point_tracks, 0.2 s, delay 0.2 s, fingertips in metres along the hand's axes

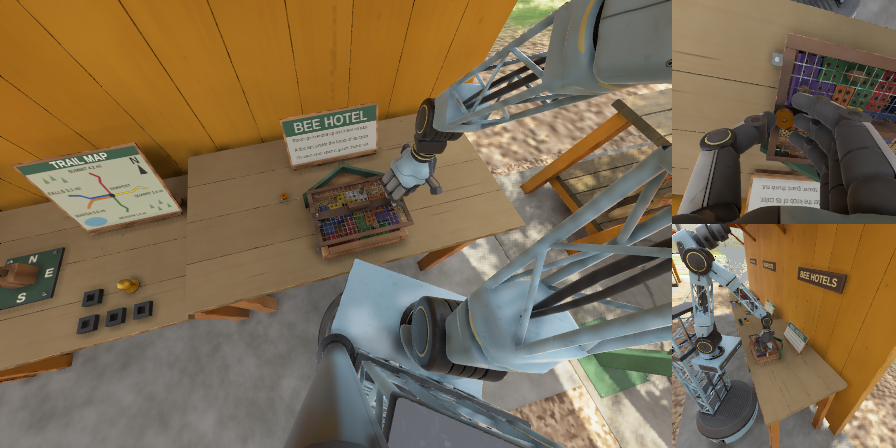R 208 -99 721, -5 43 90, -92 33 -20, 22, tips 0 -22 176, 30 18 177, 0 23 178, -30 19 177. Base. Camera 760, 0 -41 -91
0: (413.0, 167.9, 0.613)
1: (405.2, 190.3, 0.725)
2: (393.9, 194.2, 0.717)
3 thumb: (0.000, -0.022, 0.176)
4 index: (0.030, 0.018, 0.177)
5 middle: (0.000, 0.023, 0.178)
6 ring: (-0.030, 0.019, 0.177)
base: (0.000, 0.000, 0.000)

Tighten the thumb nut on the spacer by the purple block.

0: (413.4, 169.2, 0.610)
1: (403.6, 193.5, 0.719)
2: (395.3, 191.1, 0.721)
3 thumb: (0.000, -0.016, 0.173)
4 index: (0.030, 0.017, 0.177)
5 middle: (0.000, 0.020, 0.177)
6 ring: (-0.030, 0.018, 0.177)
